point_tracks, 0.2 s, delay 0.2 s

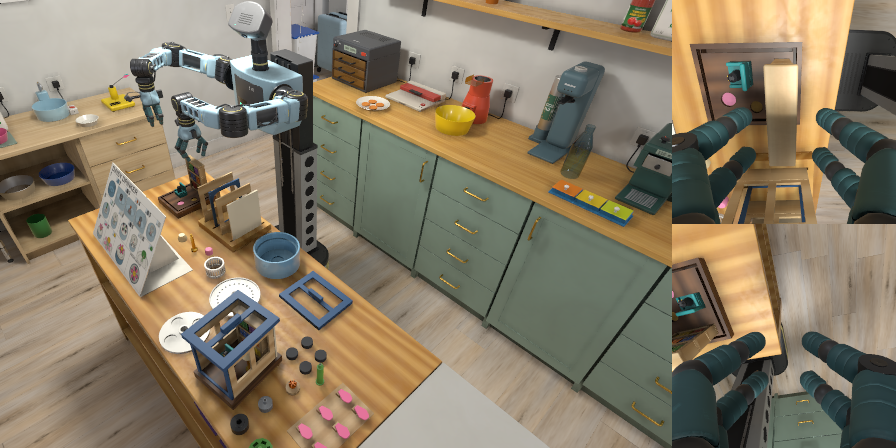R -761 -436 1779, -4 77 64, -55 -55 63, 27, tips 19 -22 131, 19 22 131, -19 21 131, -19 -21 131. L -582 -284 1723, -4 77 63, 71 -42 57, 49, tips 19 32 131, 19 -33 131, -19 -32 131, -19 33 131. Base. Camera 1100, 4 -77 -63
0: (147.2, 91.9, 1.702)
1: (155.7, 121.7, 1.764)
2: (152.6, 117.3, 1.794)
3: (0.019, -0.022, 0.131)
4: (0.019, 0.022, 0.131)
5: (-0.019, 0.021, 0.131)
6: (-0.019, -0.021, 0.131)
10: (187.1, 126.2, 1.647)
11: (199.8, 150.5, 1.743)
12: (184.7, 156.1, 1.704)
13: (0.019, 0.032, 0.131)
14: (0.019, -0.033, 0.131)
15: (-0.019, -0.032, 0.131)
16: (-0.019, 0.033, 0.131)
base: (0.000, 0.000, 0.000)

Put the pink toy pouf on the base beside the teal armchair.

0: (147.1, 91.9, 1.702)
1: (155.7, 121.8, 1.764)
2: (152.5, 117.3, 1.794)
5: (-0.019, 0.022, 0.131)
6: (-0.019, -0.022, 0.131)
10: (185.9, 126.6, 1.634)
11: (197.5, 151.0, 1.729)
12: (184.9, 156.6, 1.691)
13: (0.019, 0.028, 0.131)
14: (0.019, -0.026, 0.131)
15: (-0.019, -0.026, 0.130)
16: (-0.019, 0.026, 0.131)
